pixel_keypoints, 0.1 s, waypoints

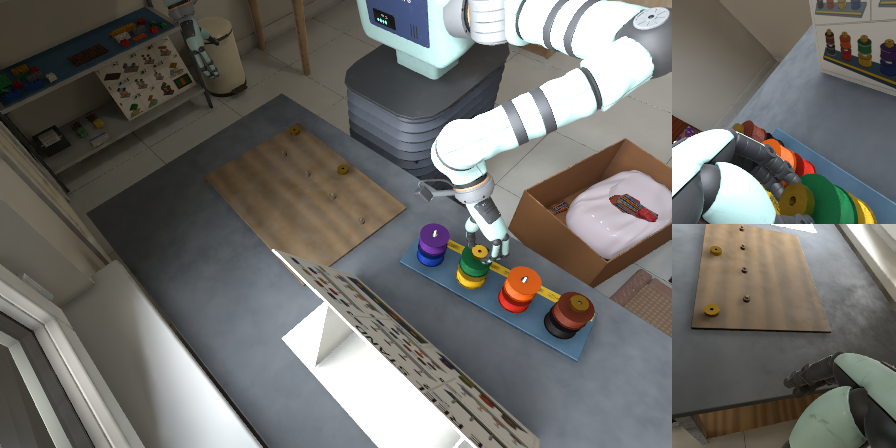R -320 -440 1111, 37 26 89, 5 95 -29, 81, tips 13 -10 103, 18 89 104, 3 90 105. L 261 49 758, 7 60 80, -63 -59 50, 20, tips 12 -23 104, 20 -55 106, 5 -55 104. Base. Camera 1500, -7 -60 -80

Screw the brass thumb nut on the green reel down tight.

R348206500t500500500i500500500m500500500 L658479498642531495644549501t502489497i499508498m500503499 B500499500
